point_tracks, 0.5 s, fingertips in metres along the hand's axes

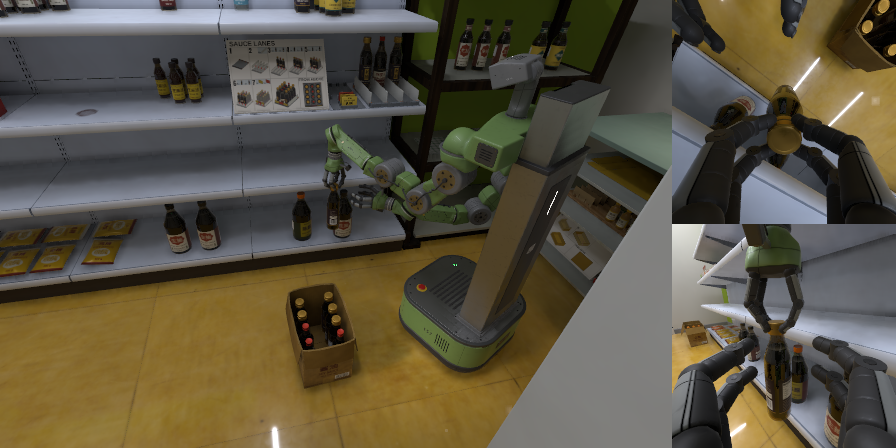R 99 -140 1681, -87 -31 37, 49 -52 70, 64, tips 19 -40 146, 18 40 147, -18 40 147, -18 -40 147. L -9 -180 1705, -3 80 60, -66 44 -61, 15, tips 19 15 145, 18 -16 145, -18 -15 145, -18 16 145. Base. Camera 1489, 3 -80 -60
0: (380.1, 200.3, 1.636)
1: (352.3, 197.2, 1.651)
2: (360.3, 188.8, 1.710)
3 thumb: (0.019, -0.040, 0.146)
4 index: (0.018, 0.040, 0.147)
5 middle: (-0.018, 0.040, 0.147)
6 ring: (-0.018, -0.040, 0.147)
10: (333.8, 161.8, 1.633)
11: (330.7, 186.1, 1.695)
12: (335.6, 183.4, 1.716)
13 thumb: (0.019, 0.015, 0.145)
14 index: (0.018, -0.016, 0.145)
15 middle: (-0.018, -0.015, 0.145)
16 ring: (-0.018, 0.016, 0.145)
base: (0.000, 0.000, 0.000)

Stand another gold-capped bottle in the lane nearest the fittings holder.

0: (370.9, 205.3, 1.664)
1: (343.5, 202.4, 1.676)
2: (351.3, 194.0, 1.737)
10: (333.9, 161.2, 1.631)
11: (331.8, 185.0, 1.697)
12: (334.6, 183.4, 1.709)
13 thumb: (0.017, -0.015, 0.128)
14 index: (0.021, 0.027, 0.114)
15 middle: (-0.015, 0.027, 0.115)
16 ring: (-0.015, -0.027, 0.116)
